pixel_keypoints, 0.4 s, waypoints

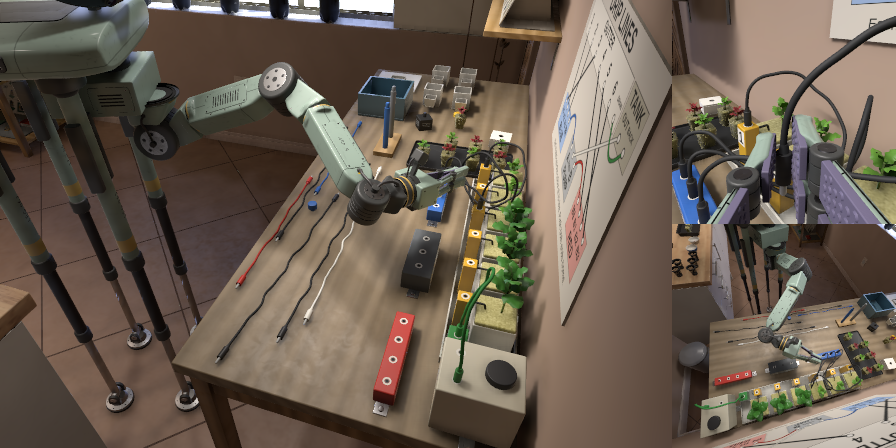R 263 -107 1020, 82 -27 51, 57 49 -66, 10. Base. Camera 724, -1 -78 -63

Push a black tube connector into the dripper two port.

R604434550639409537646415544 B500500500
